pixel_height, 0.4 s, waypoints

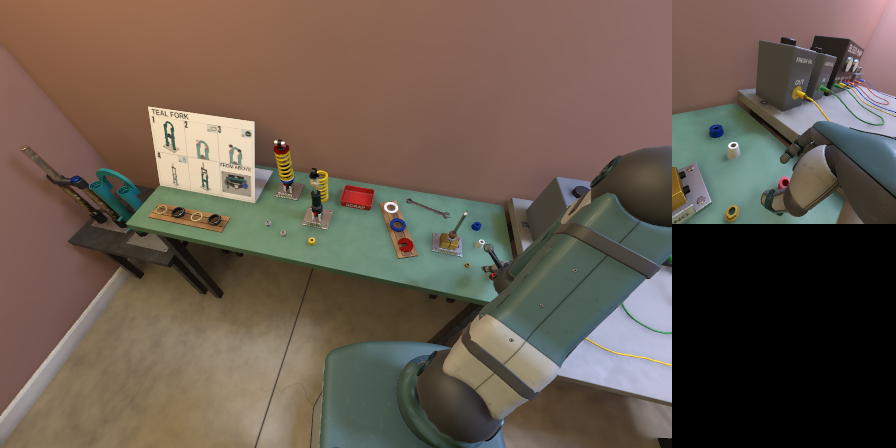R 486 737 388, -10 87 48, 98 0 20, 27, tips 15 18 124, 15 76 126, 6 44 74. Base. Camera 798, 0 80 60, 100 0 0

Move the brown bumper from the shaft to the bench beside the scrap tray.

R463233100500470501501t500500500i500501500m500500500 B500500500
